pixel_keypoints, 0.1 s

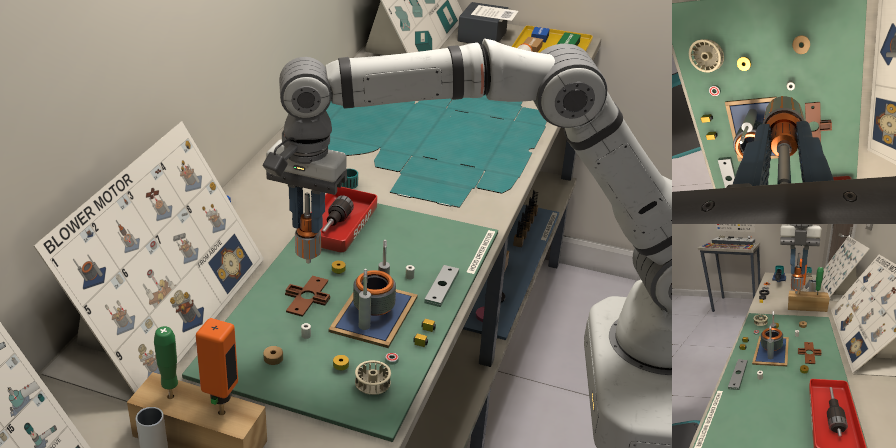R -44 -4 1482, 0 83 55, -92 -22 33, 21. Camera 1067, 0 -83 -55

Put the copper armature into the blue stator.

R501369516508473518496469513
